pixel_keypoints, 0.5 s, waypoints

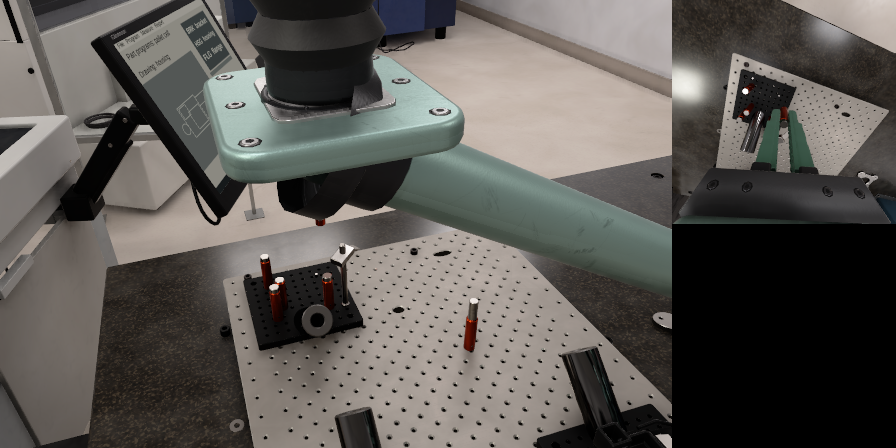R -21 -27 662, 6 84 53, 86 -31 40, 11. Camera 454, -5 -84 -54

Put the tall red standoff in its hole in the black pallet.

R466358513468500513481491511
